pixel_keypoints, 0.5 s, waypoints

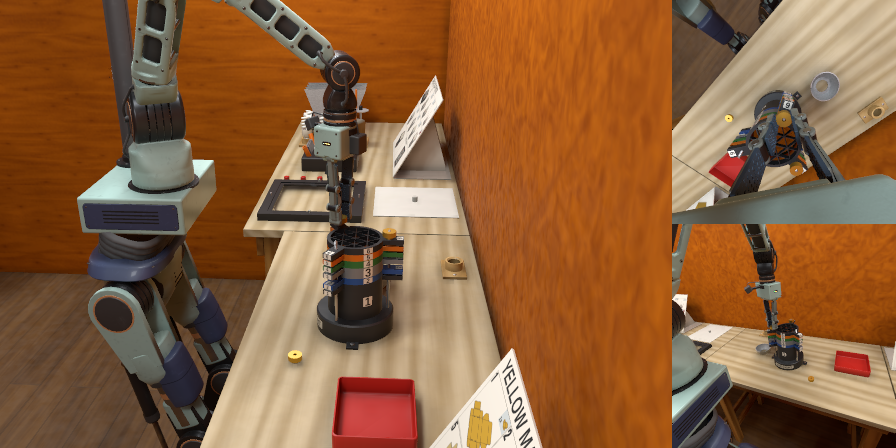R 9 -25 1323, 1 92 39, 53 -33 78, 24. Base. Camera 718, -1 -92 -39

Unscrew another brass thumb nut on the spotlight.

R503393499497485496510472502
